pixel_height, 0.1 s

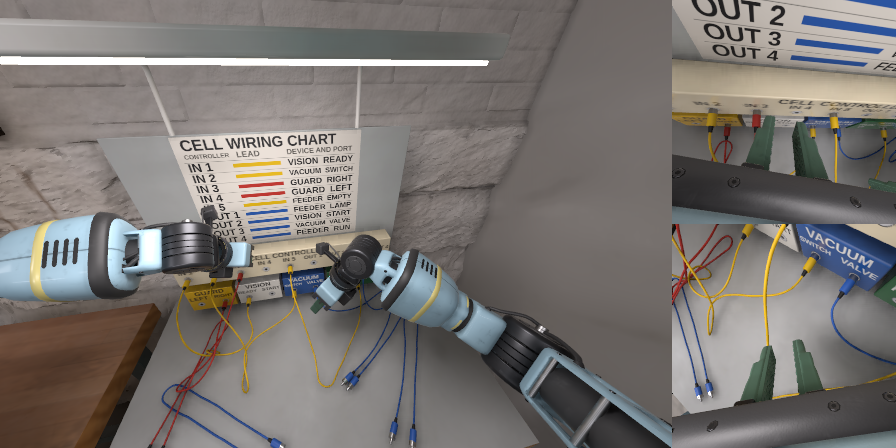R -43 495 358, -46 88 9, 50 18 85, 21. L -233 387 409, 0 75 67, 100 -1 1, 21. Base. Head 0 34. Camera 642, 0 56 83, 100 0 0

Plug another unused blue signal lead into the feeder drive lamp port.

R323311138505469500500 L241259254 B500500500
